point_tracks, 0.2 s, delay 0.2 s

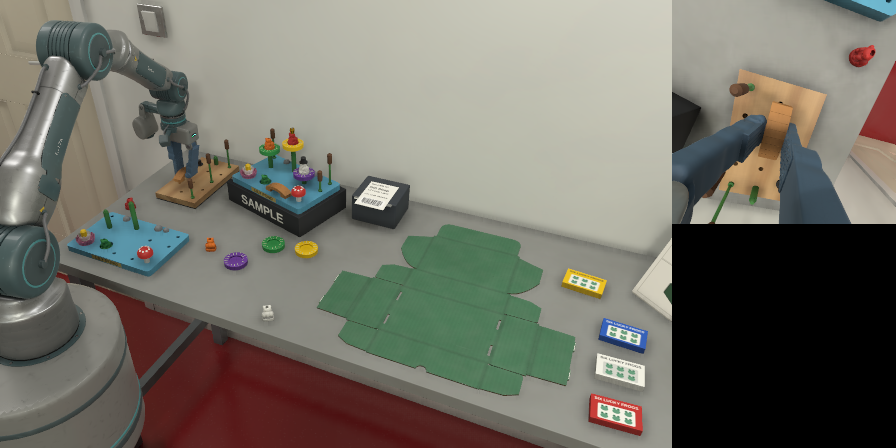R -423 -145 1662, -2 81 59, -90 -27 34, 23. Base. Camera 901, -1 -82 -57
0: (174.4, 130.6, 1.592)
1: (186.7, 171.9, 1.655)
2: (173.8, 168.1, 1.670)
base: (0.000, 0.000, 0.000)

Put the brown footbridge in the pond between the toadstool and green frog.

0: (169.3, 124.8, 1.563)
1: (178.6, 166.0, 1.630)
2: (172.2, 164.5, 1.636)
